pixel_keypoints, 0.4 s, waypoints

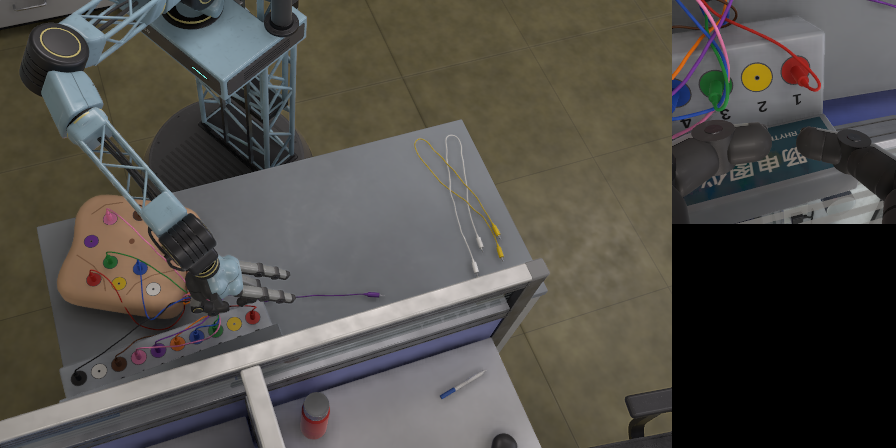R -222 178 1718, 21 52 83, 95 -30 -5, 16, tips 0 -21 158, 30 124 157, 0 19 160, -30 125 157. Base. Camera 1811, 6 -48 -88

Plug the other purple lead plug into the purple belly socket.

R435555518440588522458593515t500500500i500500500m500501500r500500500 B500500500
